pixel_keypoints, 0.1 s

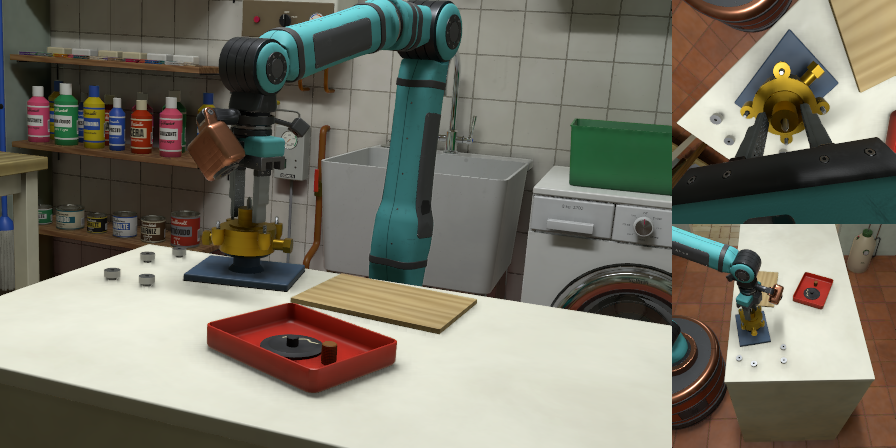R -137 -19 1255, -6 98 21, 70 19 -69, 44. Camera 351, 6 -98 -21

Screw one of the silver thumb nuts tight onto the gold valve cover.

R415354497
